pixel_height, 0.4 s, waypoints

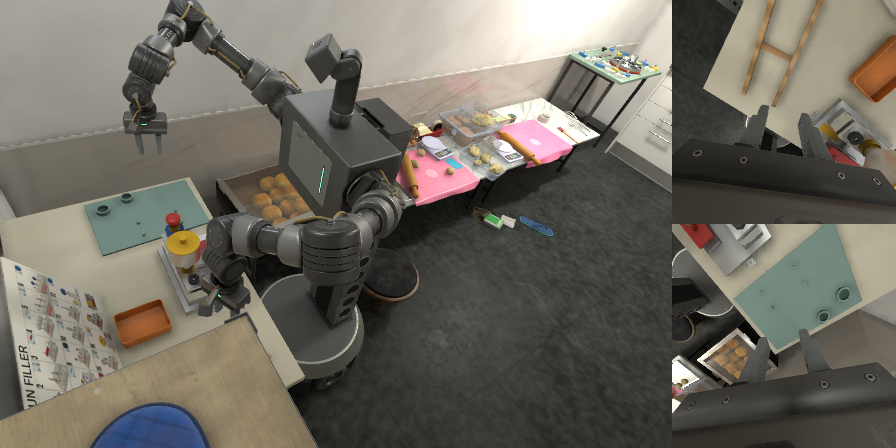R -433 828 1035, 0 100 0, -97 0 -22, 40. L -117 916 549, 0 100 0, -85 0 53, 41. Base. Camera 1118, 12 71 70, 99 -17 0

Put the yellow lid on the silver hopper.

done
